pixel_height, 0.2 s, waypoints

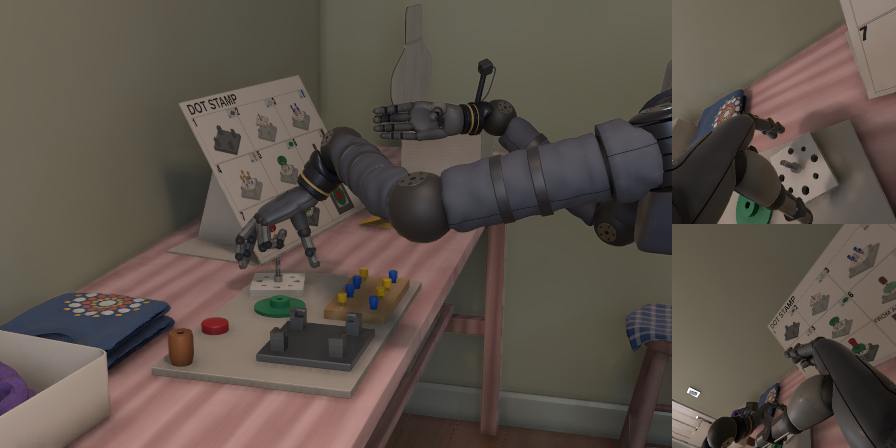R 130 302 1879, -53 -6 -85, -85 3 53, 96, tips 15 -12 123, 21 106 124, 4 106 125, -13 107 122, -28 104 102. L -98 503 1613, -2 100 0, 100 2 -2, 96, tips 15 12 123, 23 -106 124, 6 -106 125, -10 -40 66, -21 -39 60. Base. Camera 562, 0 26 96, 100 0 0

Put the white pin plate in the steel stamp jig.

R404115260 L278266048t500500500i499500500m500500500r500500501l500500500 B500500500
